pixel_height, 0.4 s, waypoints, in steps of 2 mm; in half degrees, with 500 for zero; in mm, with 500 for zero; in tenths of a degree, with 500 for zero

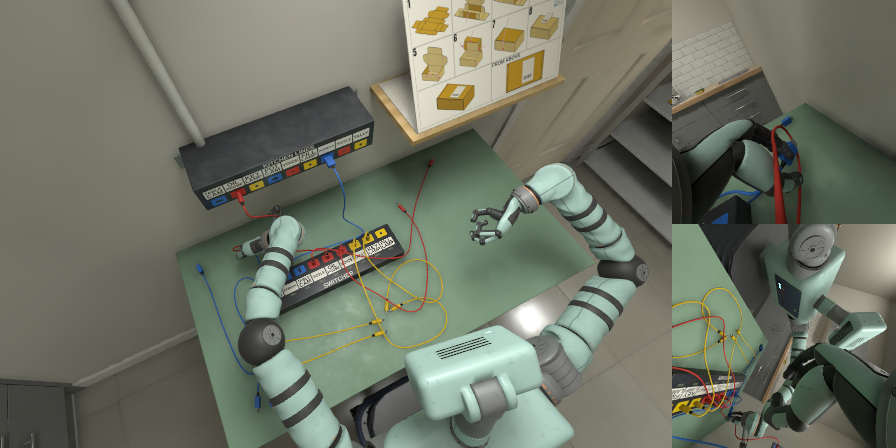R 296 730 373, -84 50 21, -25 0 -97, 13, tips 14 21 91, 14 58 92, 5 36 62. L -278 919 407, -22 92 32, 90 6 43, 26, tips 13 -22 104, 18 -52 104, 3 -69 106. Base. Camera 1806, -3 88 47, 100 3 0

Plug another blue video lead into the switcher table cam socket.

R468225538500500500501t500500500i500500500m500500499 L251252443500500500501t500501500i500496501m501504499 B500500500
